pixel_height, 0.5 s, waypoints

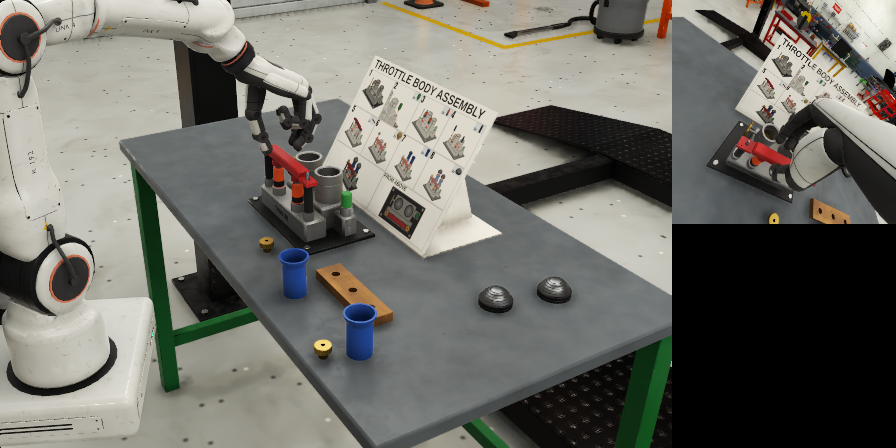R -109 590 1430, 2 100 0, 90 -2 43, 39, tips 21 36 177, 34 97 178, 9 97 178, -14 57 94, -30 55 84. Base. Camera 764, 0 48 88, 100 0 0

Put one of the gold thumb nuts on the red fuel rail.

R272136205500536500501t500499500i500500500m500500500r500500500l500500500 B500500500
